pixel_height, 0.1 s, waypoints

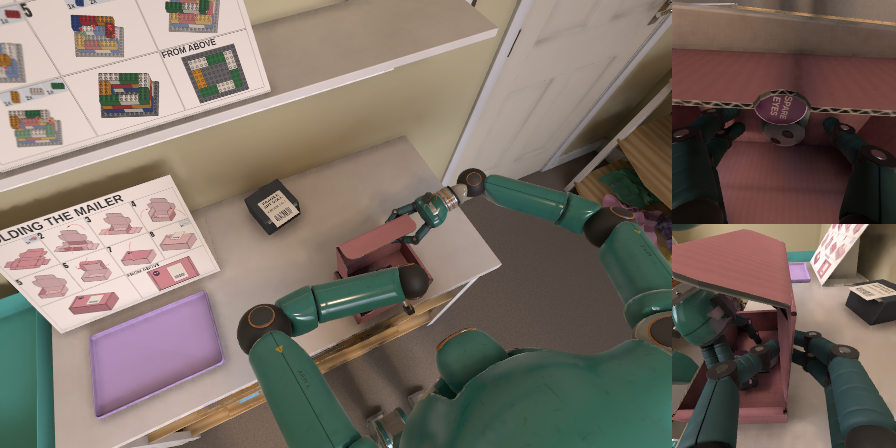R 136 767 401, -82 37 -42, -46 0 89, 5, tips 0 -12 144, 12 11 146, -12 10 145. L 114 869 310, -13 94 32, -90 3 -44, 90, tips 0 53 146, 12 -55 146, -12 -52 147. Base. Camera 891, -1 87 49, 100 1 0

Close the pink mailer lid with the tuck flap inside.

R392233124500500500495t500500500i500500500m500500500 L380283013496501503499t500501500i500502501m500500500 B500500500
